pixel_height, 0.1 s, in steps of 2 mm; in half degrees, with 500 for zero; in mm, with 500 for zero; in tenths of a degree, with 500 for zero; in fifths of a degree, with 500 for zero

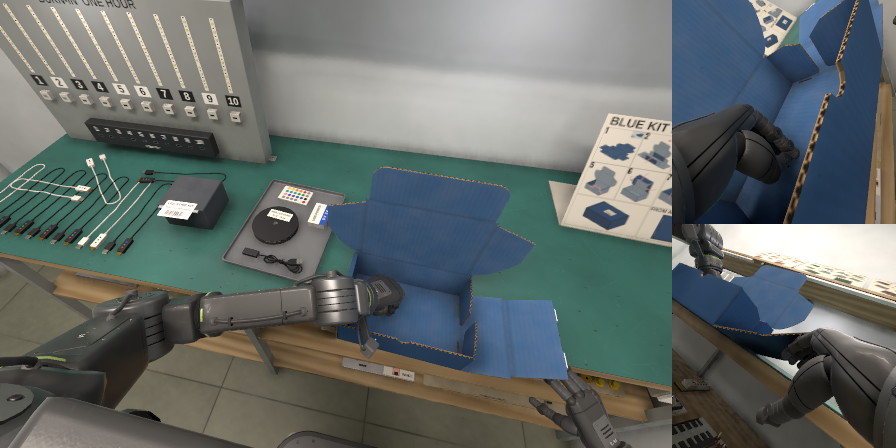R 359 604 129, -38 58 72, -17 -81 57, 66, tips 13 0 105, 17 79 106, 3 78 105, -11 80 102, -23 80 90. L 105 586 264, 12 99 9, -82 15 -55, 0, tips 11 -38 99, 20 -37 104, 3 -39 103, -10 -42 103, -23 -44 92. Base. Head 12 50. Camera 1399, 0 77 64, 100 0 0

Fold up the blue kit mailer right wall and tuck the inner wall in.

R537372420508487498495t500505500i500498500m500498500r500499500l500500500 L385311402499500501500t496504501i504493503m498496503l500500500 B500500500
